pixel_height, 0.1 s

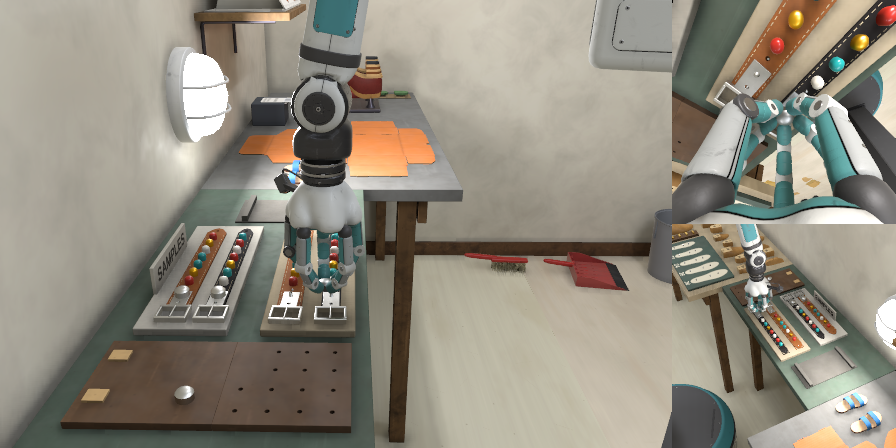R -20 394 710, -1 100 0, 96 1 -27, 18, tips 0 -15 146, 16 -5 147, 11 15 146, -10 14 146, -15 -5 146. Base. Camera 437, 0 40 92, 100 1 0

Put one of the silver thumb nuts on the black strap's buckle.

R330278037500500500485t500504498i494501497m497495497r504495497l505502497 B500500500
